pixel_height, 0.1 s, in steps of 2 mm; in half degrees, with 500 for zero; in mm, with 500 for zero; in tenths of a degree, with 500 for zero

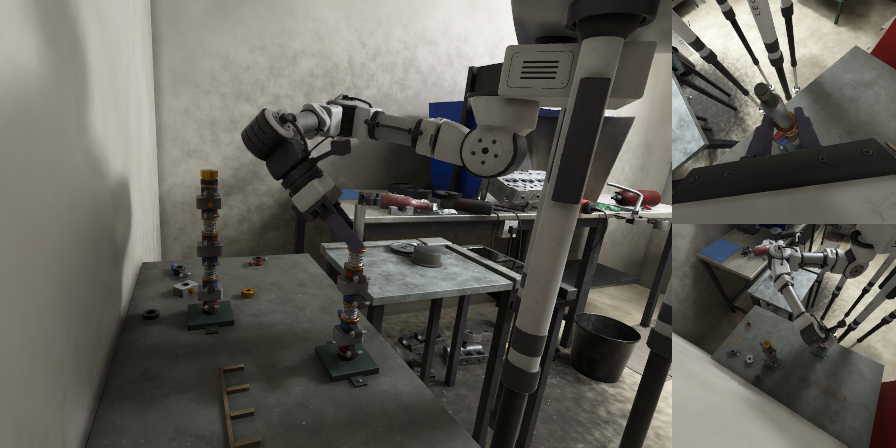R 48 176 582, 70 71 -10, -15 0 -99, 30. Base. Camera 1167, 2 25 97, 100 -8 0

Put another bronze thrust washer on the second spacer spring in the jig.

R355241495500500500519 B500500500
